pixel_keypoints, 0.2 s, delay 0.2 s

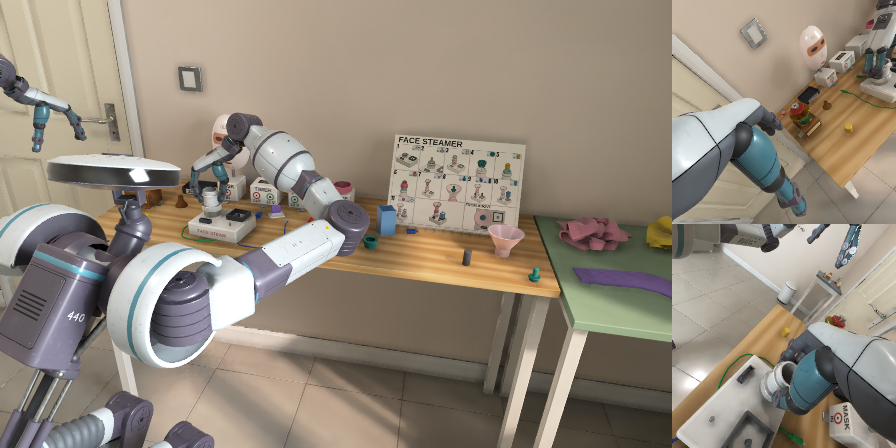R -393 -88 1536, -3 89 45, -99 -9 11, 37, tips 21 28 153, 34 86 155, 8 85 154. L -826 -249 1461, -3 90 44, -47 38 -79, 119, tips 21 14 152, 30 -130 154, 6 -130 154. Base. Camera 722, 3 -90 -44

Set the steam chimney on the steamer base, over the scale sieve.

R372404500380460496370455504t502525494i498487497m500489496 L215314500 B500500500
